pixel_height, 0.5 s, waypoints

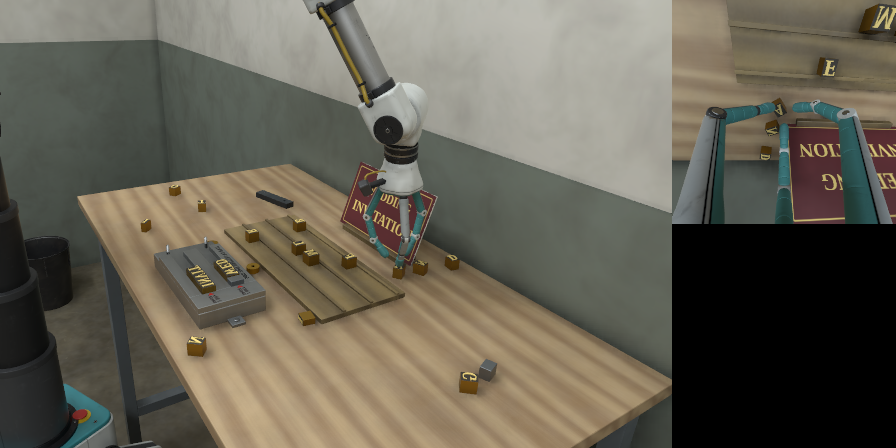R 134 483 971, 5 99 11, -12 -11 99, 32, tips 0 -22 199, 19 11 199, -19 12 200. Base. Camera 529, 1 40 92, 100 -3 0

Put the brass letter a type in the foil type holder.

R394257038493501483501t500499500i500500500m500500500 B500500500
